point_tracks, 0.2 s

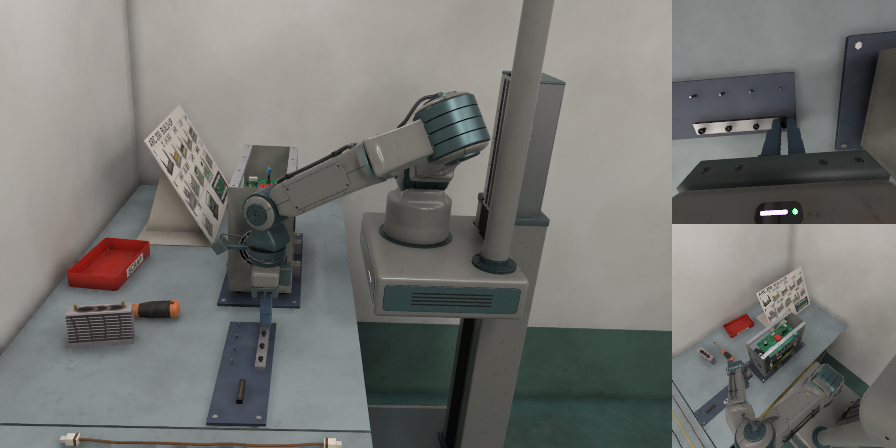R -134 178 1163, -6 92 38, -4 -38 92, 8. Base. Camera 639, 6 -92 -38
0: (266.0, 259.8, 1.117)
1: (264.4, 320.2, 1.150)
2: (265.4, 312.4, 1.176)
base: (0.000, 0.000, 0.000)

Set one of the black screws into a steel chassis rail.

0: (266.0, 258.1, 1.116)
1: (264.5, 318.6, 1.149)
2: (265.4, 311.1, 1.174)
